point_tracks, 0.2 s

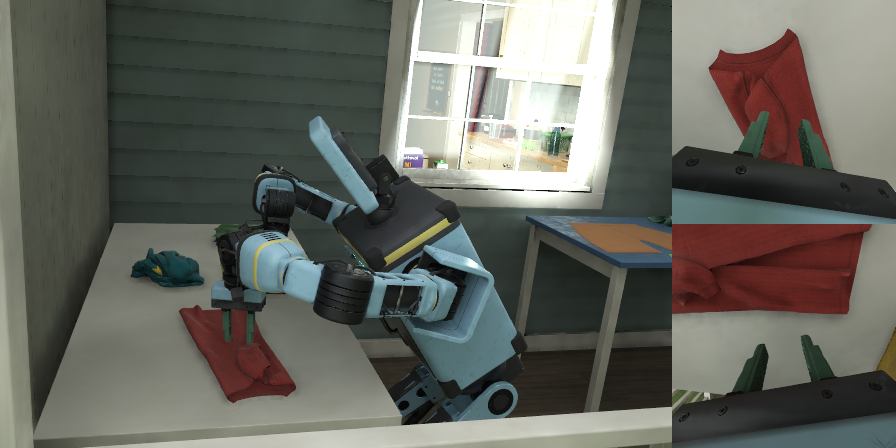R -176 148 1654, -14 97 20, -55 -25 80, 43. L -216 250 1394, -4 96 26, -99 -7 11, 39. Base. Camera 1514, 8 -96 -26
0: (274.2, 235.1, 1.630)
1: (274.2, 282.8, 1.628)
2: (263.1, 275.1, 1.679)
10: (238.0, 284.8, 1.362)
11: (225.2, 334.1, 1.397)
12: (250.9, 336.5, 1.391)
base: (0.000, 0.000, 0.000)

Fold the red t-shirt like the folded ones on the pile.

0: (272.6, 233.5, 1.638)
1: (274.3, 280.8, 1.639)
2: (262.6, 273.5, 1.689)
10: (247.0, 286.7, 1.383)
11: (233.3, 335.9, 1.414)
12: (259.4, 336.6, 1.417)
